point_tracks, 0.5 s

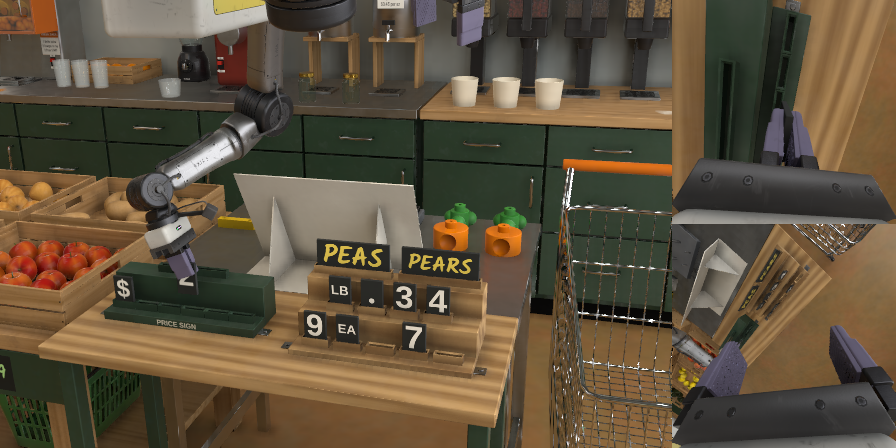R 163 -295 1175, 9 81 57, 53 45 -72, 94. L -303 93 1604, 38 90 20, -30 32 -90, 6. Camera 741, -3 -94 -34
0: (443.9, -58.7, 1.107)
1: (421.8, 13.9, 1.217)
2: (470.2, 34.3, 1.134)
10: (160.0, 215.3, 1.581)
11: (181.9, 271.6, 1.593)
12: (188.1, 266.7, 1.616)

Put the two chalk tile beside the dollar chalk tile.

0: (443.9, -58.7, 1.107)
1: (421.9, 13.9, 1.217)
2: (470.3, 34.3, 1.134)
10: (120.2, 219.6, 1.621)
11: (142.6, 274.0, 1.636)
12: (147.7, 270.2, 1.654)
